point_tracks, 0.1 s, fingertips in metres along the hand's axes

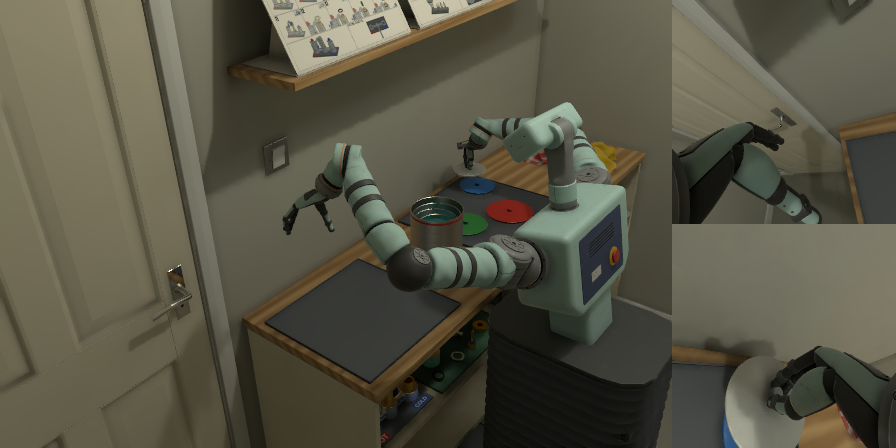R 479 -210 2425, 5 86 50, -9 -50 86, 8, tips 13 28 104, 20 48 106, 5 49 105. L -61 10 1583, 6 86 50, 99 -1 -11, 81, tips 13 10 103, 18 -89 104, 3 -90 105. Base. Camera 1168, -6 -86 -50
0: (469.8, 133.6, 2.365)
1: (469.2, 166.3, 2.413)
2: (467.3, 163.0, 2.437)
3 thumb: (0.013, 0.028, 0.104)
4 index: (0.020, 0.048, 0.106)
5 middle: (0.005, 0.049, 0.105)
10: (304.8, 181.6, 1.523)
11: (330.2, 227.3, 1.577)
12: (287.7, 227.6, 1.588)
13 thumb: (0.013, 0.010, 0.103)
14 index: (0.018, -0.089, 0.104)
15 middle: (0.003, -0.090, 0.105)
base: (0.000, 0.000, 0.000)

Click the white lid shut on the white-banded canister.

0: (468.6, 133.3, 2.359)
1: (467.9, 165.6, 2.411)
2: (466.5, 163.2, 2.428)
3 thumb: (0.015, 0.043, 0.099)
4 index: (0.018, 0.039, 0.103)
5 middle: (0.005, 0.043, 0.102)
10: (302.0, 184.4, 1.519)
11: (327.9, 229.9, 1.574)
12: (285.4, 230.3, 1.585)
